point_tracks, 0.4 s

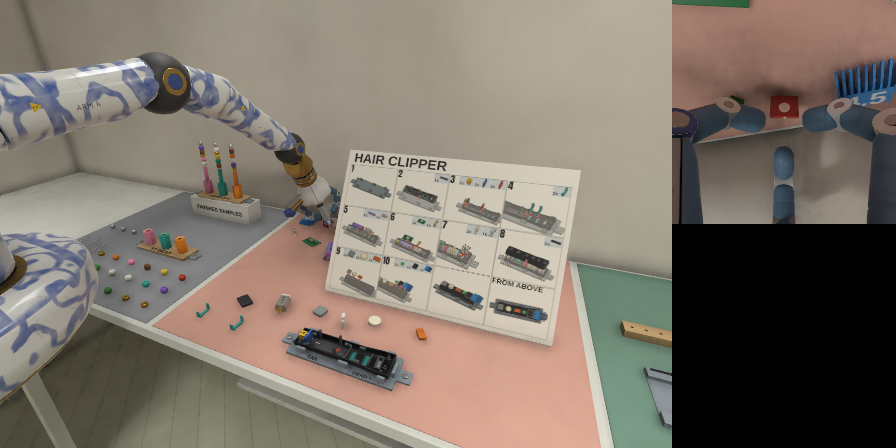R -21 -16 1044, 35 65 67, -28 -61 74, 34, tips 0 -25 133, 21 12 133, -22 12 132. Base. Camera 467, -2 -90 -44
0: (310.7, 187.0, 0.963)
1: (330.2, 223.2, 1.024)
2: (325.2, 211.8, 1.064)
3: (0.000, -0.025, 0.133)
4: (0.021, 0.012, 0.133)
5: (-0.022, 0.012, 0.132)
base: (0.000, 0.000, 0.000)

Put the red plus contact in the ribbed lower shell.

0: (310.8, 188.2, 0.965)
1: (330.0, 223.4, 1.028)
2: (325.6, 213.4, 1.063)
3: (0.000, -0.020, 0.133)
4: (0.016, 0.009, 0.133)
5: (-0.018, 0.010, 0.132)
